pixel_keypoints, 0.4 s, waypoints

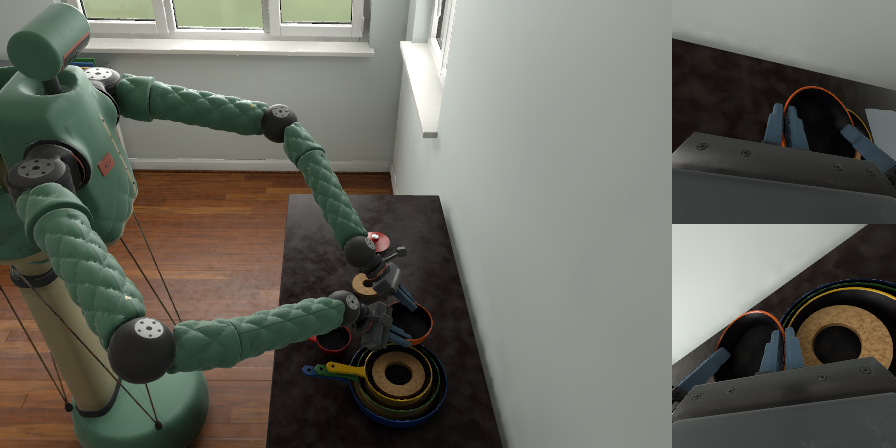R 180 301 1425, 79 46 40, -20 82 -54, 6. L 210 224 1521, 70 71 11, -26 39 -88, 6. Camera 1267, 2 -76 -65

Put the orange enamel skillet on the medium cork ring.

R525685445564708443562719446 L541607449571659450572653446
